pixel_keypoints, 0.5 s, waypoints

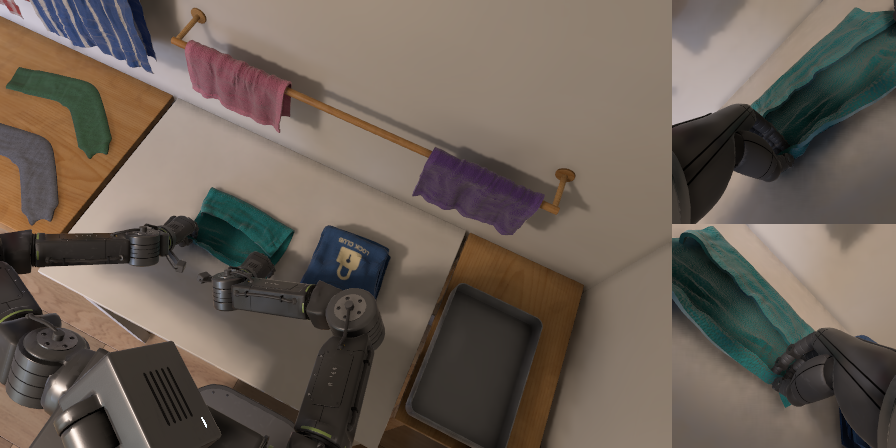R -198 119 1242, -5 38 92, 44 -82 36, 0, tips 13 37 102, 21 46 104, 4 47 104, -11 43 102, -23 45 92. L -363 41 1264, -5 38 93, -44 82 -36, 0, tips 11 -38 102, 14 -50 105, 4 -49 104, -11 -45 102, -23 -47 92. Base. Camera 1999, 8 -42 -90

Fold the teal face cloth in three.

R418536489419569487423559488t504523486i495486494m500493497r500500500l500500500 L345480491352518488356508490t505476487i502518493m500507497r500501500l500500500 B500500500
